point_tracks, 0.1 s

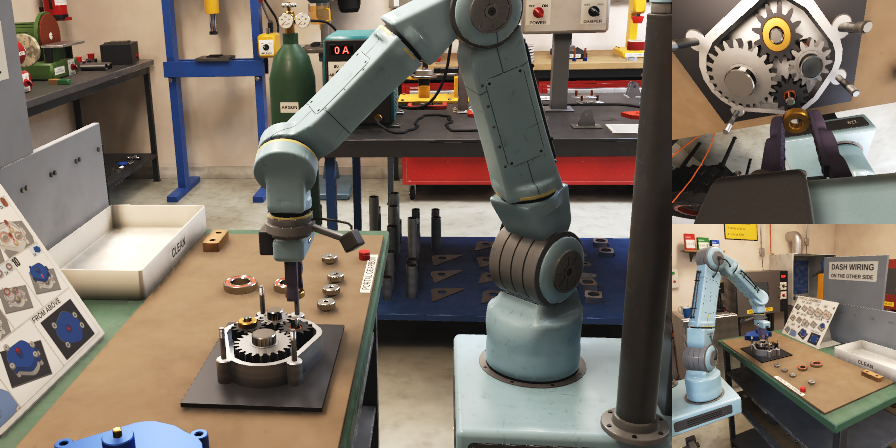R -61 96 1178, 2 95 30, 12 -30 95, 25. Base. Camera 563, -3 -95 -30
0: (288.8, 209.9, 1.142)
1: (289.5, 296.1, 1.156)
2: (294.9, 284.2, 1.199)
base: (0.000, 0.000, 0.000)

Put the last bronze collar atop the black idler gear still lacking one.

0: (288.3, 223.8, 1.144)
1: (290.4, 306.3, 1.170)
2: (292.9, 300.9, 1.190)
